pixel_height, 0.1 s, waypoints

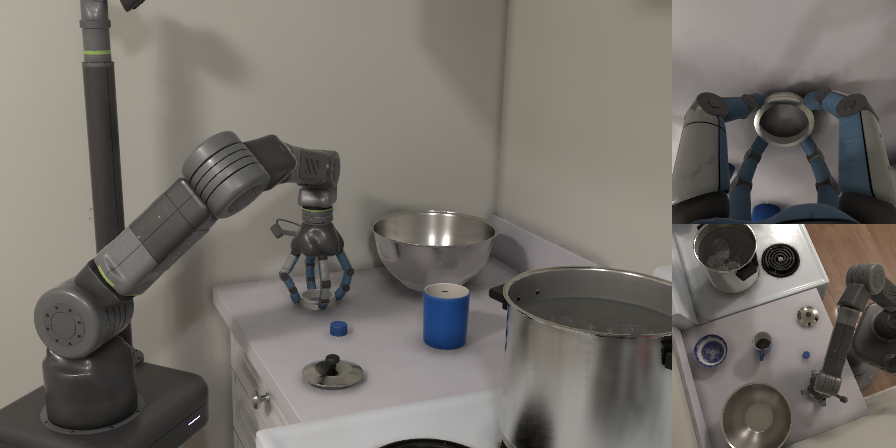R -34 584 1553, 0 100 0, 97 0 26, 66, tips 0 -41 146, 41 0 146, 0 41 146, -41 0 146. Camera 603, 0 27 96, 100 0 0

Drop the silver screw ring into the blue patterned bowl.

R316289029500500500485t500512497i482500495m500482495r517500495
